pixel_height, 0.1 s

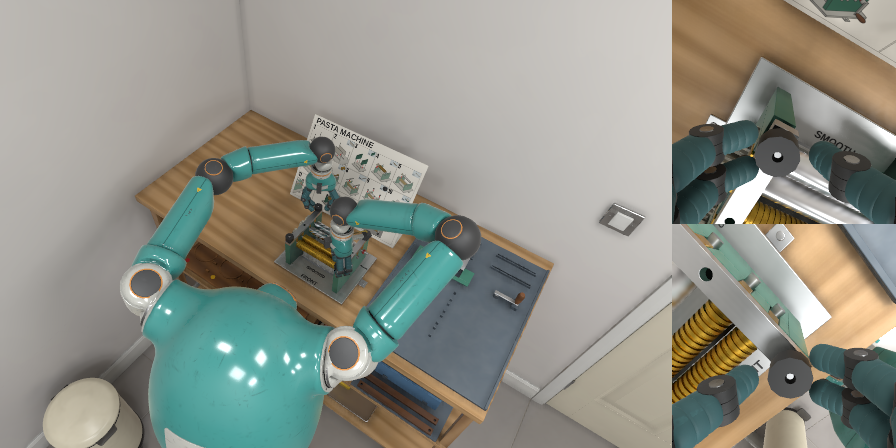R 75 1101 746, 0 100 1, 30 1 -95, 29, tips 0 -24 146, 12 23 147, -12 23 146. L 18 1102 963, 0 100 0, 99 0 -12, 29, tips 0 24 145, 12 -23 146, -12 -23 146. Base. Camera 1249, 5 78 63, 100 -6 0

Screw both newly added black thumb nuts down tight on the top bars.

R336263147500445500501i500501500m500500500 L319205147500444500501t500499500i500500500m500500500
